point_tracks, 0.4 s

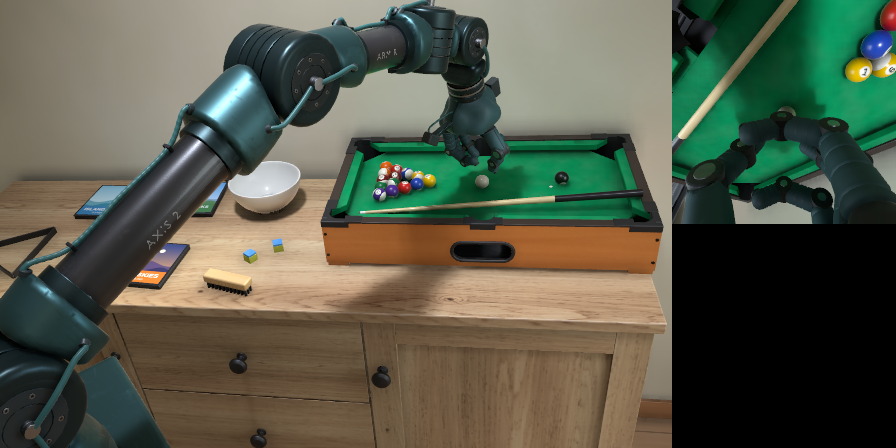R 258 -117 1194, 29 68 67, -63 -40 67, 35, tips 0 -29 145, 35 -21 106, 12 24 147, -12 24 147, -35 -21 107. Camera 727, -11 -83 -55
0: (468.8, 104.0, 1.113)
1: (491.3, 162.6, 1.176)
2: (467.7, 152.5, 1.212)
3: (0.000, -0.029, 0.145)
4: (0.035, -0.021, 0.106)
5: (0.012, 0.024, 0.147)
6: (-0.012, 0.024, 0.147)
7: (-0.035, -0.021, 0.107)

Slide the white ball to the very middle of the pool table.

0: (452.8, 73.8, 1.045)
1: (477.2, 137.7, 1.108)
2: (453.2, 128.0, 1.144)
3: (0.000, -0.028, 0.145)
5: (0.012, 0.025, 0.147)
6: (-0.012, 0.025, 0.146)
